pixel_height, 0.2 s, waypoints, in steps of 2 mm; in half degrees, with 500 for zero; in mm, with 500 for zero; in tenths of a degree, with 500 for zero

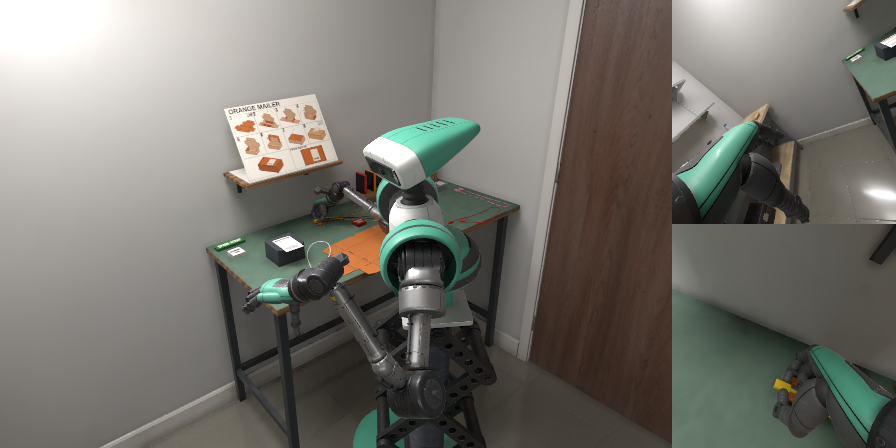R -122 891 1964, -24 96 -15, -53 0 85, 2, tips 18 35 106, 18 59 107, 6 45 63, -10 42 57, -22 42 51. L -161 635 890, -23 96 15, 82 27 -51, 96, tips 15 12 123, 21 -106 124, 4 -106 125, -13 -107 122, -28 -104 102. Base. Camera 1763, -2 42 91, 100 4 0

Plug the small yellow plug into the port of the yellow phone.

R322219446499505499498t501503499i500498498m500500501r500501500l500500501 L275316564 B500500500
